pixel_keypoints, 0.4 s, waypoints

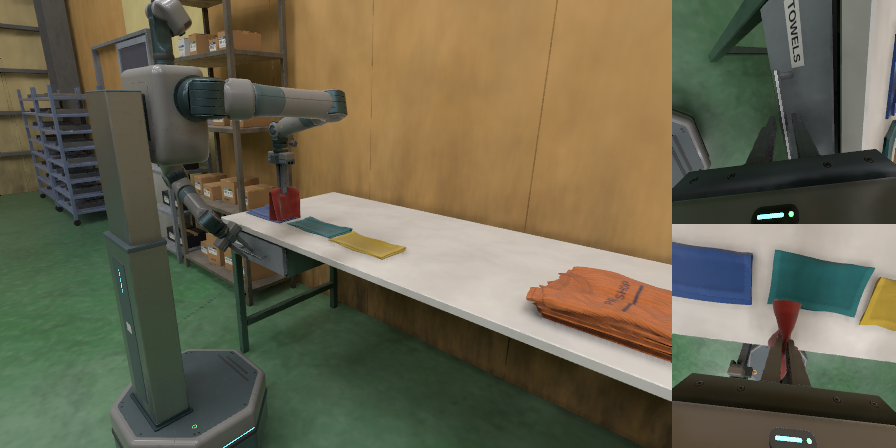R -232 -146 1724, 1 95 30, 70 20 -68, 9. L -408 134 1834, 48 57 66, 53 -80 30, 29. Base. Camera 1356, -1 -96 -30

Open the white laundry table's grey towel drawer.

R445407500445448498447449503 L395521500413539498411544502 B500500500
